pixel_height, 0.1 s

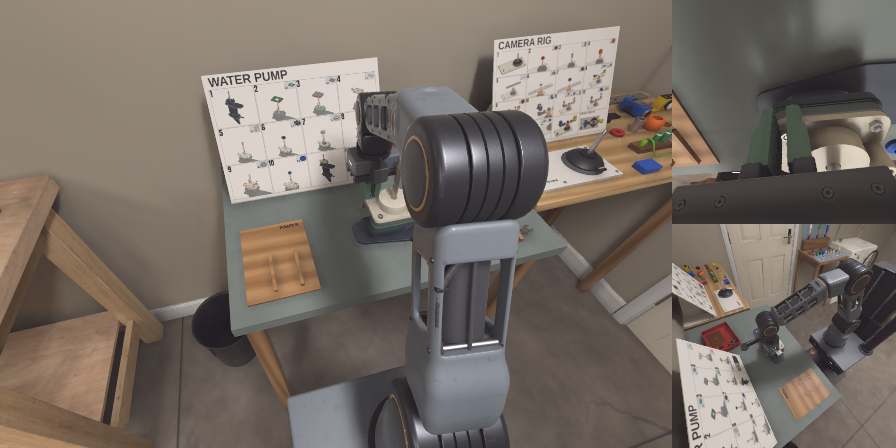R 75 492 538, 0 100 0, 95 0 32, 9. Base. Head -14 49. Camera 590, 0 75 66, 100 0 0

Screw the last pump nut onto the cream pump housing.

R369188098500505500515 B500500500
